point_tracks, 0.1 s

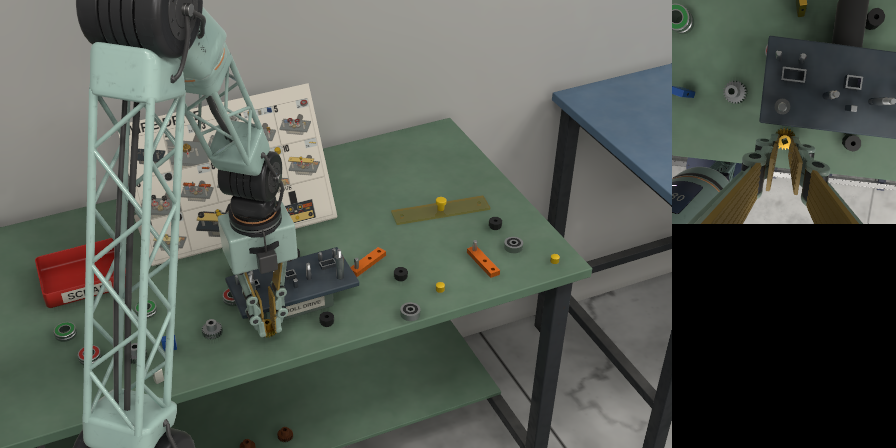R -128 181 1794, 4 78 62, 94 -25 25, 16. Base. Camera 1298, -4 -79 -61
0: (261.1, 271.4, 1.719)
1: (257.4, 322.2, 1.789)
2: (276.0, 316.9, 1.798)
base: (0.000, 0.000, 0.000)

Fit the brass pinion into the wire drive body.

0: (260.3, 259.7, 1.705)
1: (260.5, 310.1, 1.777)
2: (271.2, 308.5, 1.780)
